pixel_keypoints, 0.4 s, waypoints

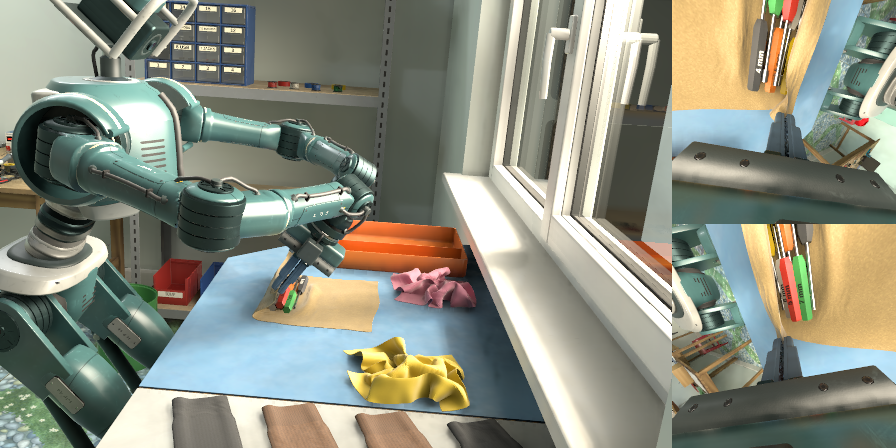R -99 109 1181, -60 75 27, 79 60 11, 2. L -82 51 1384, -61 75 26, -79 -60 -11, 2. Base. Camera 1242, 6 -96 -28

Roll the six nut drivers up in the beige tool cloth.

R500536505451597503458607503 L508489503464539502473552503 B500500500
